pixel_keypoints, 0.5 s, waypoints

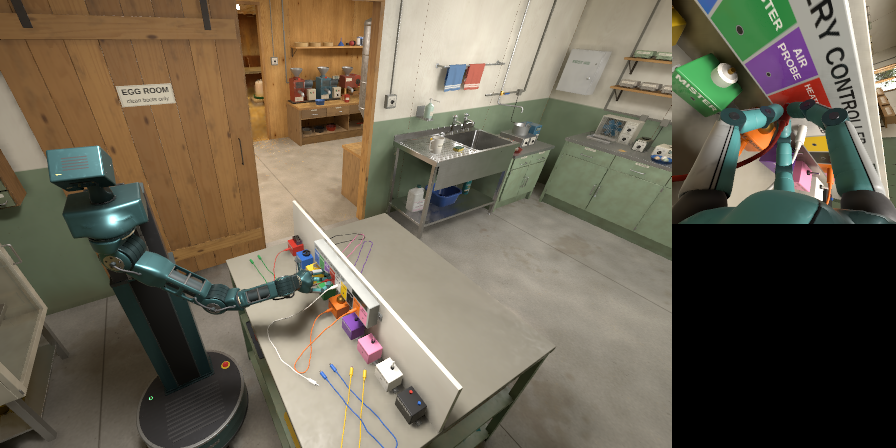R -38 236 1295, 81 6 59, 59 0 -81, 6, tips 0 -10 150, 11 7 151, -10 6 151. Base. Camera 1943, 3 -83 -56

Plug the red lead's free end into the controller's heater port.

R468585508490579514497583496t500528480i465480467m537479465 B500500500
